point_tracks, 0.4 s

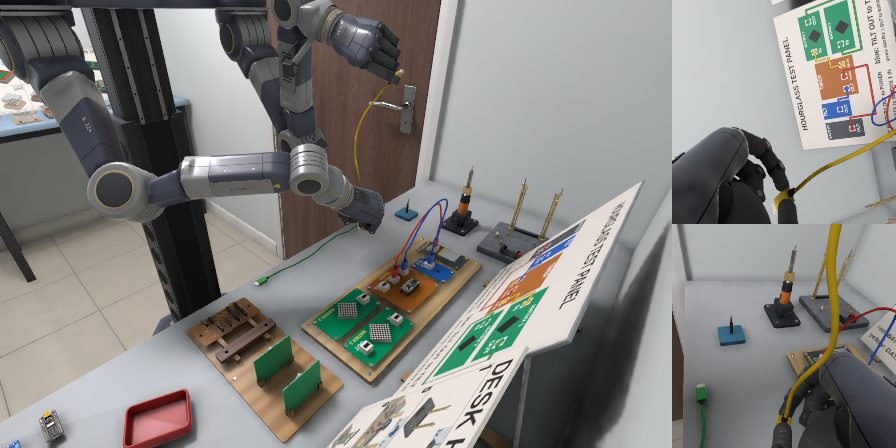R 55 -2 790, -5 54 84, 99 -9 11, 0, tips 17 35 106, 19 54 108, 7 44 70, -10 40 62, -21 40 56. L 114 -268 649, 84 34 42, -22 -50 84, 2, tips 19 -34 106, 20 -58 108, 6 -45 62, -10 -43 55, -22 -42 51. Base. Camera 491, 1 -85 -53
0: (365.7, 189.0, 0.689)
1: (355.0, 222.5, 0.789)
2: (363.7, 221.7, 0.791)
3: (0.017, 0.035, 0.106)
4: (0.019, 0.054, 0.108)
5: (0.007, 0.044, 0.070)
6: (-0.010, 0.040, 0.062)
7: (-0.021, 0.040, 0.056)
10: (342.5, 41.4, 0.598)
11: (394.4, 76.9, 0.658)
12: (398.9, 78.7, 0.639)
13: (0.019, -0.034, 0.106)
14: (0.020, -0.058, 0.108)
15: (0.006, -0.045, 0.062)
16: (-0.010, -0.043, 0.055)
17: (-0.022, -0.042, 0.051)
base: (0.000, 0.000, 0.000)

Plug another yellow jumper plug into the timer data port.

0: (356.5, 175.9, 0.657)
1: (350.7, 216.0, 0.752)
2: (360.1, 216.0, 0.751)
3: (0.020, 0.054, 0.095)
4: (0.023, 0.035, 0.095)
5: (0.007, 0.044, 0.065)
6: (-0.010, 0.041, 0.058)
7: (-0.021, 0.041, 0.053)
10: (355.2, 51.2, 0.647)
11: (393.6, 95.5, 0.715)
12: (398.3, 96.3, 0.697)
13: (0.021, -0.043, 0.102)
14: (0.021, -0.048, 0.103)
15: (0.006, -0.046, 0.062)
16: (-0.010, -0.044, 0.055)
17: (-0.021, -0.041, 0.051)
